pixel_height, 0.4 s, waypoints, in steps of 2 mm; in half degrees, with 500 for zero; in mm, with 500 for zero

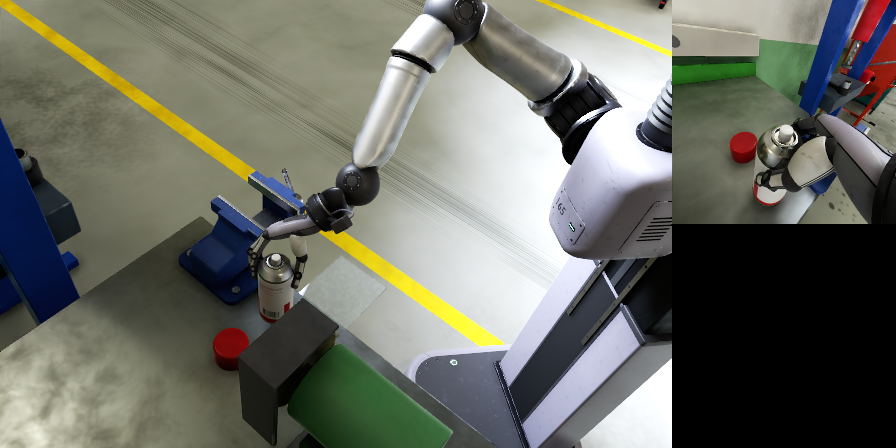R -31 729 531, -14 80 -58, -97 1 25, 52, tips 14 6 105, 18 69 105, 3 71 105, -11 67 102. Camera 1652, 7 74 67, 100 -9 0

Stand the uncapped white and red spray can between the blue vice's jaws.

R275222502499538498486t502543488i499473494m501486497r500494499
